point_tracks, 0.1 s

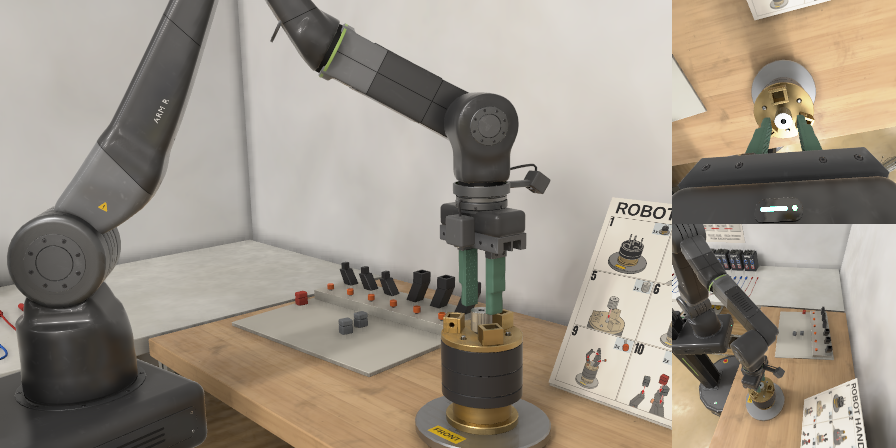R 186 97 959, 4 98 19, 50 15 -85, 36. Base. Camera 466, -4 -98 -19
0: (480.3, 206.4, 0.936)
1: (466.4, 293.9, 0.983)
2: (495.7, 304.1, 0.935)
base: (0.000, 0.000, 0.000)

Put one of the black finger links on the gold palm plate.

0: (479.2, 192.7, 0.943)
1: (464.9, 280.3, 0.989)
2: (494.7, 289.6, 0.942)
